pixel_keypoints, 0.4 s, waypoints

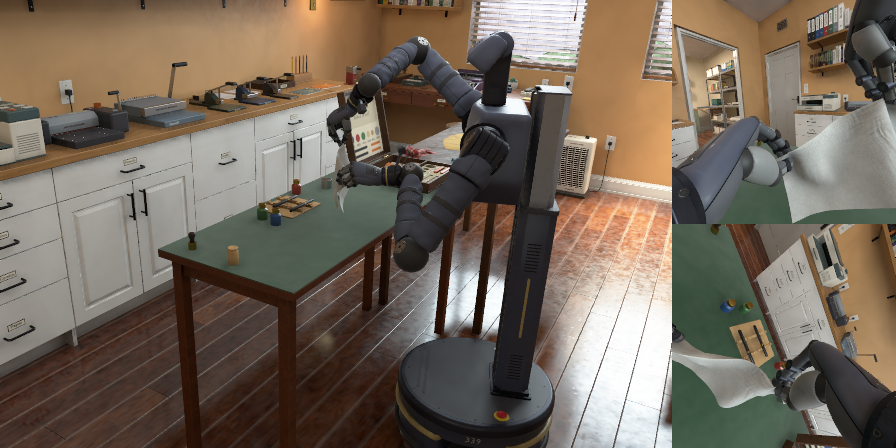R 14 -274 1999, 8 76 64, -99 0 13, 0, tips 13 38 124, 23 47 125, 7 48 126, -10 42 56, -22 42 51. L 22 -135 1894, -66 36 66, 74 43 51, 0, tips 16 -42 123, 22 -56 125, 8 -53 124, -10 -43 56, -22 -42 51. Base. Camera 1510, 3 -93 -37

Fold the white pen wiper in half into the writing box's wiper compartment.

R500331509501382505495381503t505528487i495487494m497484490r500500500l501499500 L525400494507435495500430494t502476489i499514495m498511494r500500499l500500500 B500500500
